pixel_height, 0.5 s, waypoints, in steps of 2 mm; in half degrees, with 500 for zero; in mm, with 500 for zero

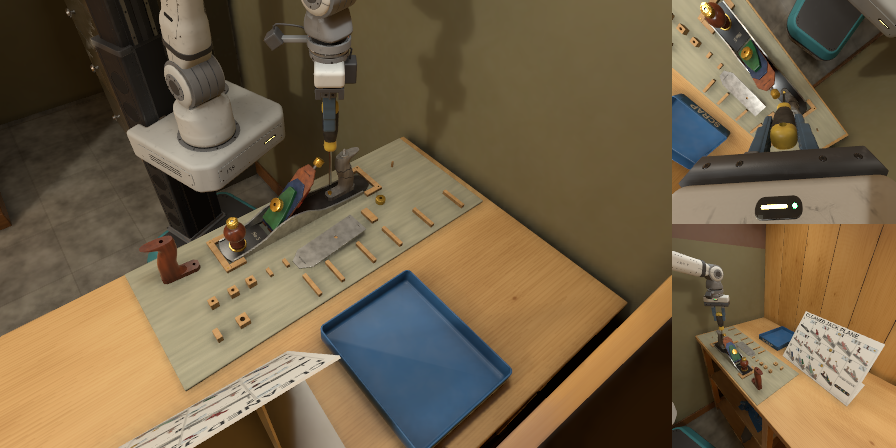R -8 475 669, 0 100 0, -2 0 100, 31. Camera 1510, 1 75 66, 100 -1 0

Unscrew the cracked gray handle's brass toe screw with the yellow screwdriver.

R329119515500627500491
